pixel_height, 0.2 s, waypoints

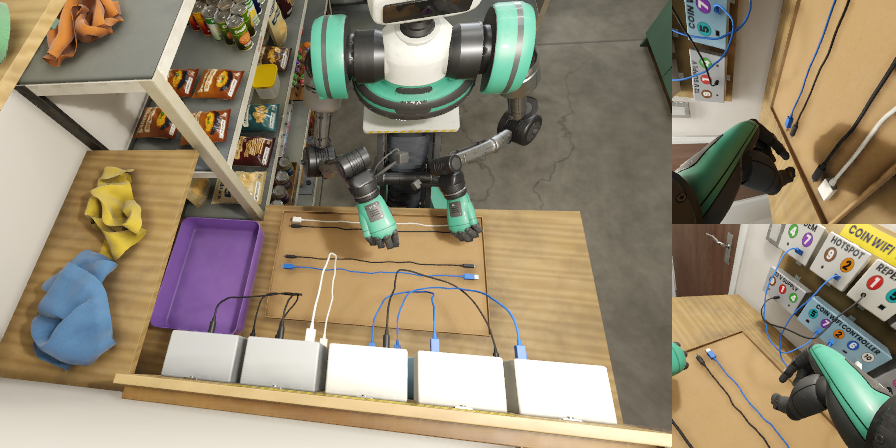R 26 822 331, 20 98 -8, 26 -12 -96, 9, tips 15 29 125, 15 63 126, 6 44 74, -10 41 66, -22 39 60. L 250 973 392, 56 81 -14, 22 2 98, 3, tips 15 -33 124, 16 -60 126, 6 -43 74, -10 -40 66, -22 -39 60. Base. Camera 1034, -13 90 41, 99 14 0

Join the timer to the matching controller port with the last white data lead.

R374241189499501508495t500505499i501494499m500500500r500499500l500500500 L469232061500500500501t500500500i500500500m500500500r500500500l500500500 B500500500
